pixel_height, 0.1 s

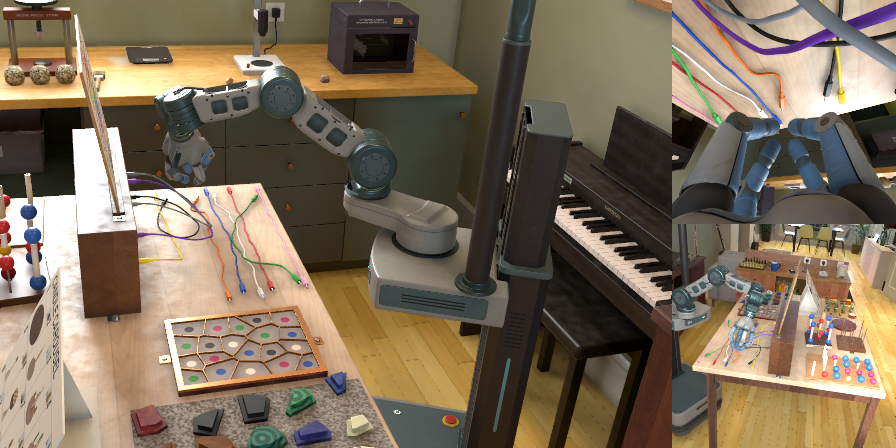R -309 839 1877, 7 87 49, -61 -35 71, 23, tips 0 -21 157, 21 0 157, 0 21 158, -21 0 157. Base. Camera 925, 3 45 89, 100 -7 0

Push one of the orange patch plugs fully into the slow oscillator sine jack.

R194175076500505500501t500500500i500500501m500500500r500500500 B500500500
